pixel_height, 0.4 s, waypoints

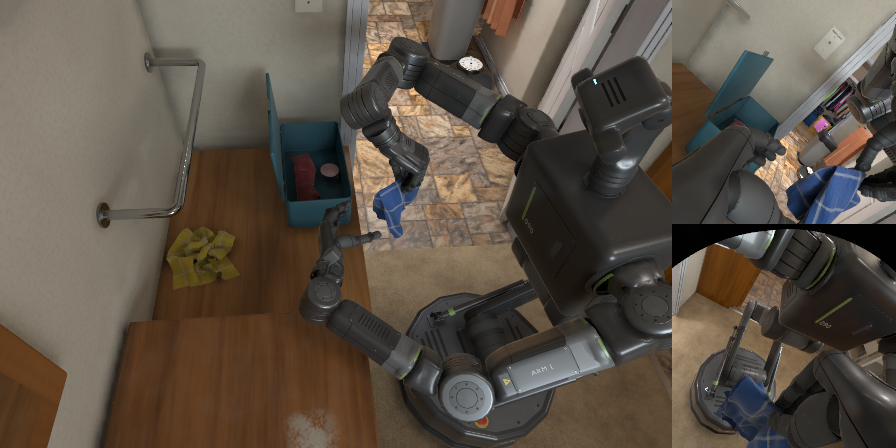R 177 718 667, 0 100 0, 99 0 -16, 0, tips 16 37 124, 17 52 126, 4 47 126, -12 47 122, -27 49 110. L 79 771 590, 76 16 63, 63 0 -77, 87, tips 15 3 125, 21 -98 126, 4 -100 125, -13 -100 122, -28 -98 106. Base. Camera 1021, 3 80 60, 100 -3 0

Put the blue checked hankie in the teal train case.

R403177303501476500500t502527488i503483493m501493496r500500500l500500500 L364219251500501500503t500503499i500498500m500500500r500500500l500498499 B500500500
